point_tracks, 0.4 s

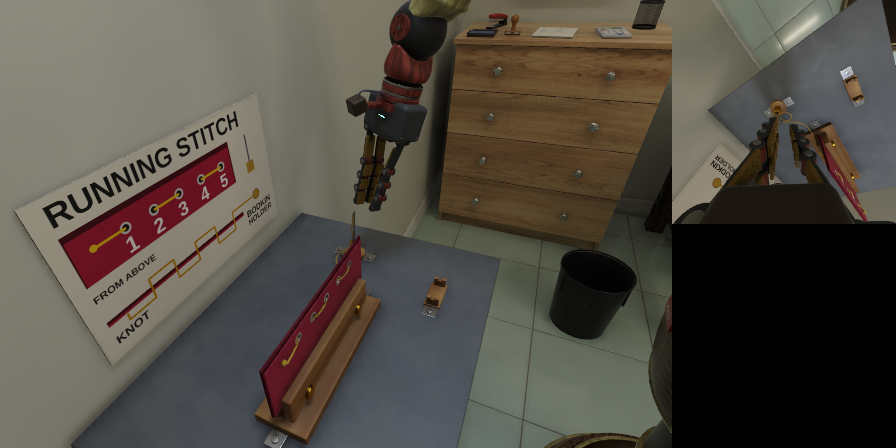R 64 -49 705, -20 84 51, 54 52 -65, 18. Camera 506, -6 -82 -57
0: (388.1, 132.9, 0.644)
1: (364.2, 191.0, 0.718)
2: (376.8, 201.1, 0.693)

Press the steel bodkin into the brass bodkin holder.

0: (416.0, 146.8, 0.655)
1: (377.7, 195.7, 0.730)
2: (383.2, 207.6, 0.701)
